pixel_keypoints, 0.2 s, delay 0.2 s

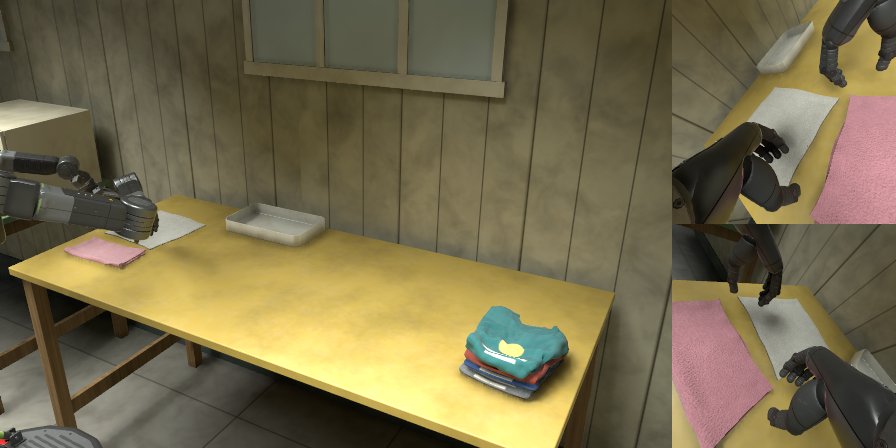R -637 39 2060, -2 95 32, 3 -31 95, 46, tips 15 16 124, 21 78 125, 4 78 125, -12 78 121, -28 80 110. L -784 -14 2197, 2 95 31, -91 14 -38, 46, tips 15 -16 124, 21 -77 125, 4 -77 125, -12 -77 122, -27 -79 110. Base. Camera 905, -2 -92 -39

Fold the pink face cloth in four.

R287465492290524493294513493t500500500i500500500m500500500r500500500l500500500 L263443500258494503278491498t500500500i500500500m500500500r500500500l500500500 B500500500
